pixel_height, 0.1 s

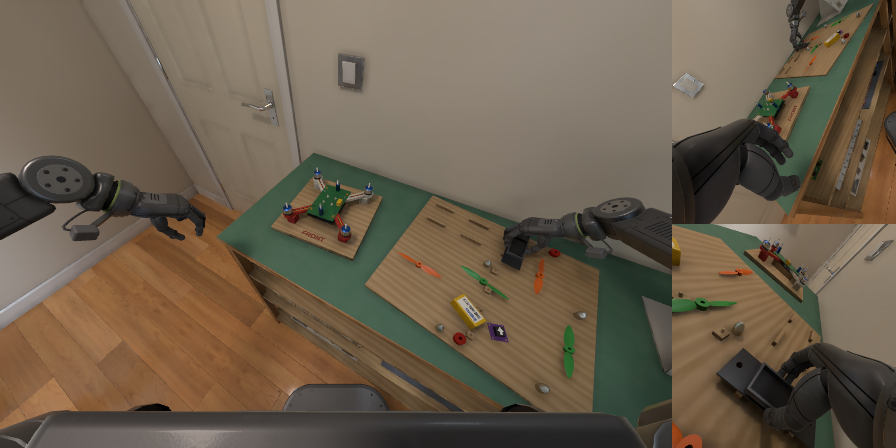R 514 527 360, 0 100 0, -77 0 63, 37, tips 12 12 104, 20 62 105, 5 62 105, -8 34 51, -18 33 46. L -322 389 300, 0 100 0, -86 0 -51, 21, tips 12 -22 104, 20 -56 105, 5 -56 105, -8 -34 55, -18 -33 50. Base. Head 0 50. Camera 561, 0 77 64, 100 0 0

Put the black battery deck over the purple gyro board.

R519243045500500500485t501514498i499494499m500495499r500500498l500501499 L188232172500500500501t500500500i500499500m500500500r500500500l501501499 B500500500
